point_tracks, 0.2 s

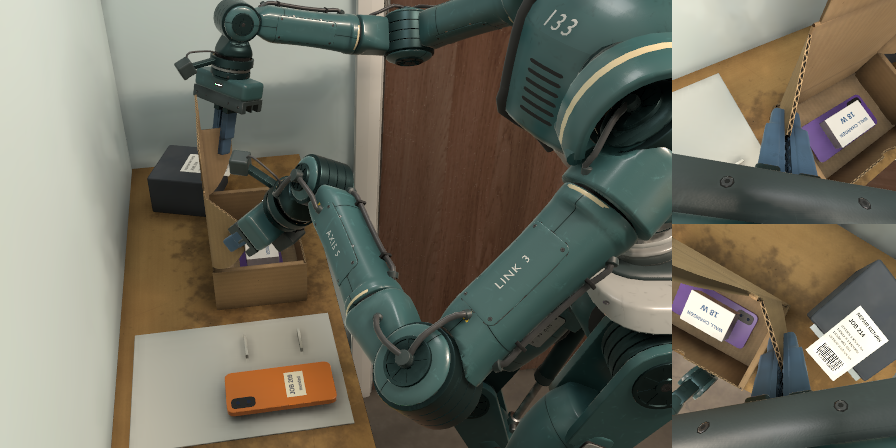R -191 -131 1291, -17 91 39, -79 -36 50, 2. L -142 23 1092, -60 35 72, 53 -50 68, 2. Base. Camera 1571, 0 -81 -59
0: (229.1, 74.3, 1.245)
1: (225.4, 146.9, 1.286)
2: (215.9, 142.7, 1.297)
10: (281.7, 208.5, 1.006)
11: (239.6, 235.1, 1.100)
12: (230.0, 243.2, 1.085)
base: (0.000, 0.000, 0.000)

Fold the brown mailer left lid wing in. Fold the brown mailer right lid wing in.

0: (234.6, 76.6, 1.239)
1: (227.2, 148.4, 1.282)
2: (220.1, 144.0, 1.294)
10: (290.6, 200.4, 1.023)
11: (242.0, 232.7, 1.107)
12: (235.3, 240.8, 1.091)
